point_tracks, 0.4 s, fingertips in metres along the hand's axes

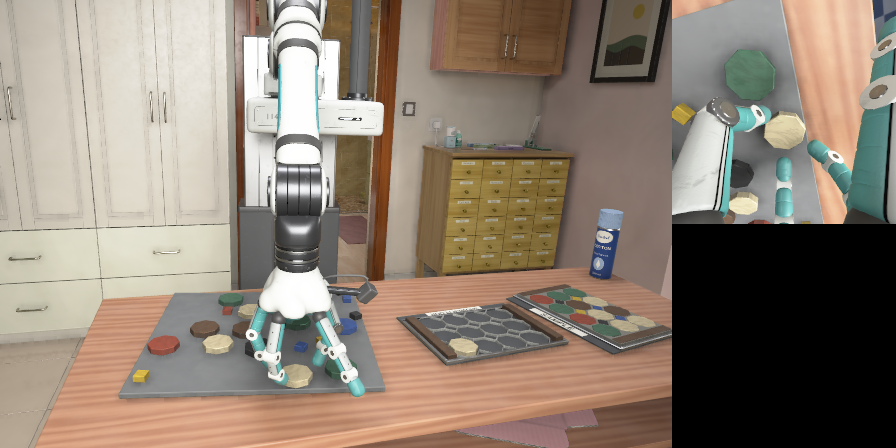R -59 200 711, -4 96 26, -88 9 -47, 54, tips 0 -35 147, 113 -37 129, 20 28 147, -21 28 147, -112 -37 129. Base. Camera 412, 4 -97 -26
0: (295.7, 284.1, 0.679)
1: (317.3, 355.9, 0.728)
2: (270.2, 367.4, 0.693)
3 thumb: (0.000, -0.035, 0.147)
4 index: (0.113, -0.037, 0.129)
5 middle: (0.020, 0.028, 0.147)
6 ring: (-0.021, 0.028, 0.147)
7 little: (-0.112, -0.037, 0.129)
base: (0.000, 0.000, 0.000)

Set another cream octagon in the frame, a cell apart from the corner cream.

0: (295.9, 291.5, 0.682)
1: (317.4, 362.6, 0.730)
2: (270.5, 374.4, 0.696)
5 middle: (0.021, 0.028, 0.146)
7 little: (-0.113, -0.037, 0.129)
